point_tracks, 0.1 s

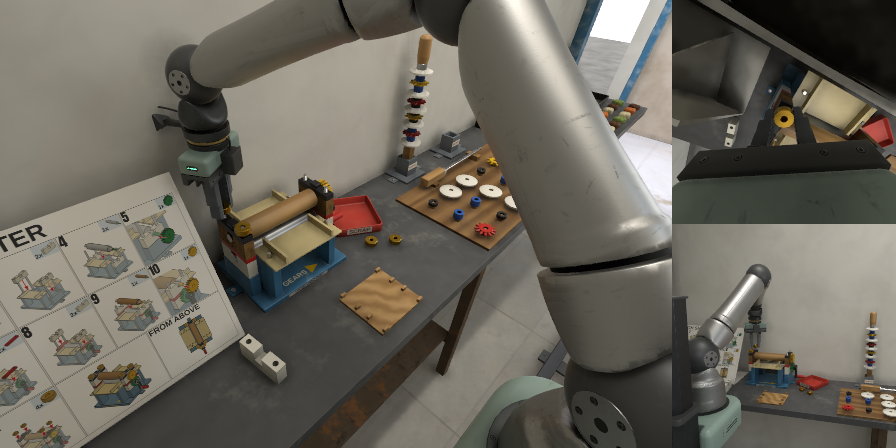R -199 -31 663, -2 78 62, 23 -60 77, 25. Base. Camera 569, 2 -78 -62
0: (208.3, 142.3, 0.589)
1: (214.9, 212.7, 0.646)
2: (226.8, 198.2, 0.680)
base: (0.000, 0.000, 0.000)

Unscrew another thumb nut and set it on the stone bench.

0: (207.9, 140.0, 0.586)
1: (217.9, 206.6, 0.653)
2: (223.2, 200.2, 0.668)
